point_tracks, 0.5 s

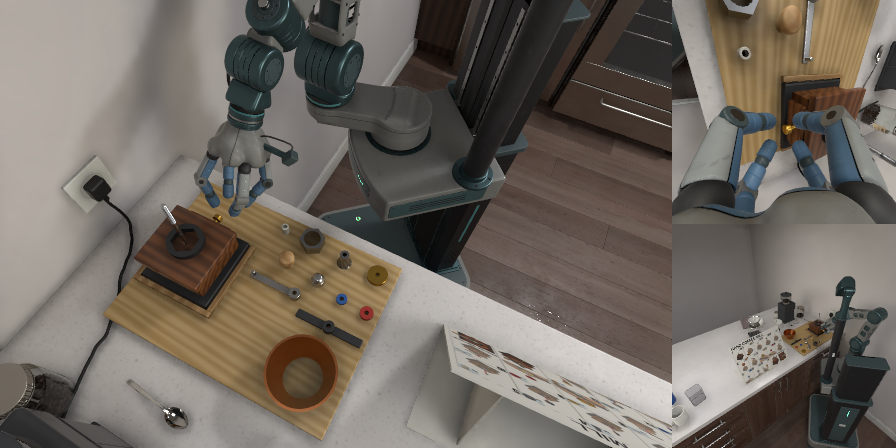R -199 -48 824, -27 79 55, -89 1 -46, 38, tips 0 -27 157, 29 0 158, 0 30 158, -27 0 158. Base. Camera 1699, 1 -50 -87
0: (240.2, 142.2, 0.757)
1: (245.6, 198.3, 0.837)
2: (215.1, 197.9, 0.810)
3: (0.000, -0.027, 0.157)
4: (0.029, 0.000, 0.158)
5: (0.000, 0.030, 0.158)
6: (-0.027, 0.000, 0.158)
base: (0.000, 0.000, 0.000)

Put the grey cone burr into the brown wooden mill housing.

0: (285.6, 151.8, 0.714)
1: (297.2, 211.0, 0.790)
2: (267.2, 214.0, 0.771)
3: (0.000, -0.028, 0.157)
4: (0.028, 0.000, 0.158)
5: (0.000, 0.027, 0.157)
6: (-0.028, 0.000, 0.158)
